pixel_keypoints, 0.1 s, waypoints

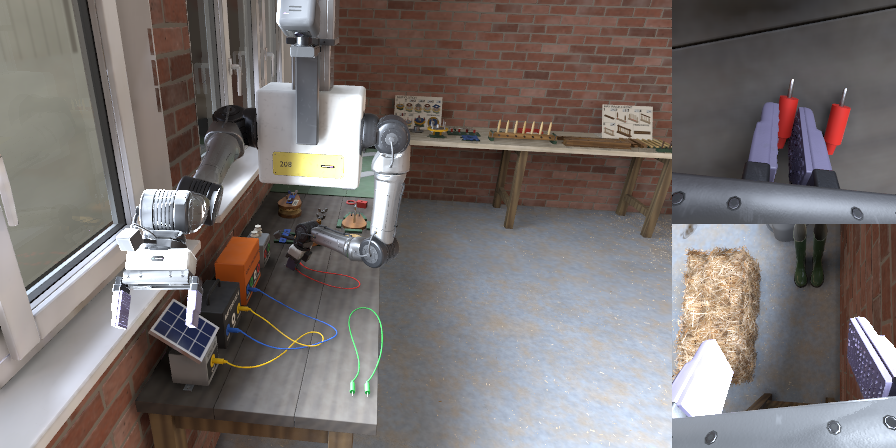R -270 143 696, 3 94 -34, -100 0 -9, 94. L -169 158 1801, -38 75 53, 43 -36 82, 13. Base. Camera 919, 3 -91 -42

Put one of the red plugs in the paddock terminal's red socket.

R329526498359639500282641500 L466524500457557497455560503 B500500500
